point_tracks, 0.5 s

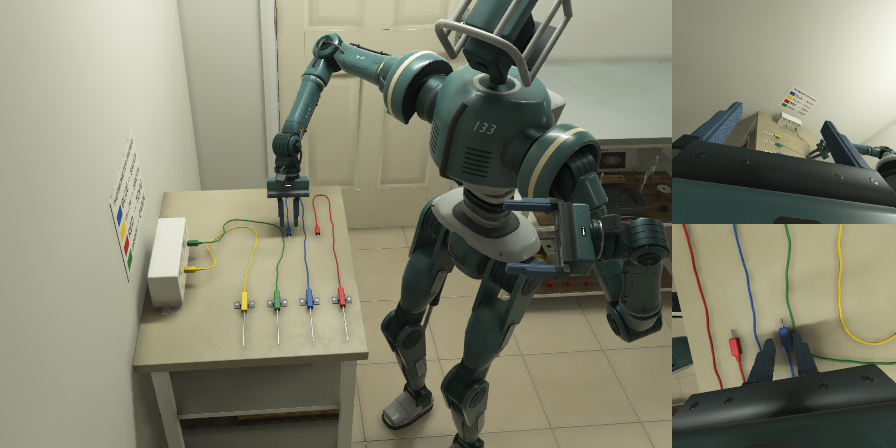R -127 -5 1766, 1 97 26, -99 4 -10, 26. L 290 20 1072, -99 -4 12, 10 -85 52, 110. Base. Camera 1144, 3 -78 -63
0: (286.7, 177.5, 1.735)
1: (296.5, 220.9, 1.768)
2: (279.4, 221.5, 1.764)
10: (587.6, 238.3, 1.058)
11: (510.0, 202.0, 1.106)
12: (513.2, 270.2, 1.039)
base: (0.000, 0.000, 0.000)

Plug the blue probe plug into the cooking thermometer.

0: (287.1, 182.7, 1.737)
1: (296.5, 226.0, 1.771)
2: (279.5, 226.5, 1.766)
10: (587.6, 238.3, 1.058)
11: (510.1, 202.0, 1.106)
12: (513.3, 270.2, 1.038)
